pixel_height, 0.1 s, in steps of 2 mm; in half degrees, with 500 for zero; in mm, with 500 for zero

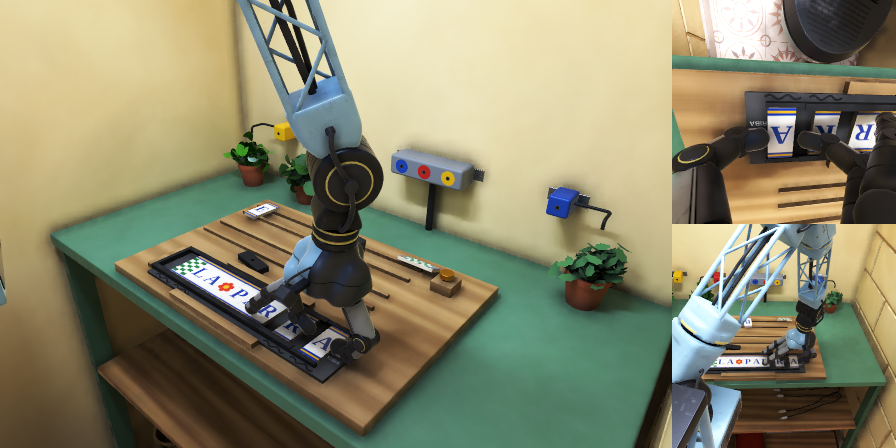R -17 475 568, -10 99 8, -76 -12 64, 34, tips 0 -30 158, 30 119 162, 0 27 160, -30 118 163. Camera 1330, 0 45 89, 100 -1 0

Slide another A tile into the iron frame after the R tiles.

R311333428501500502501t500500500i500505496m500501500r500506496
